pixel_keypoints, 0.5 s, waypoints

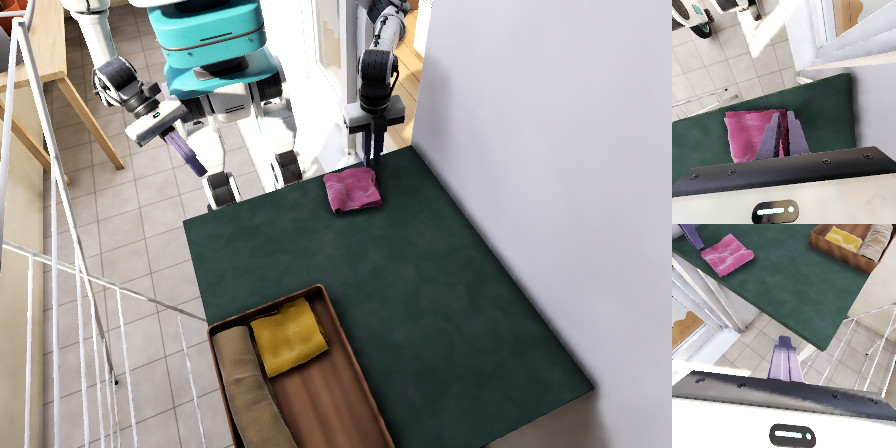R -322 -127 973, 55 73 41, -62 68 -40, 0. L 89 -159 1017, 3 59 81, 96 -23 13, 14. Base. Camera 784, -3 -57 -82

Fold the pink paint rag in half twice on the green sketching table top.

R329357500368415500361423500 L519348464526404467514412462
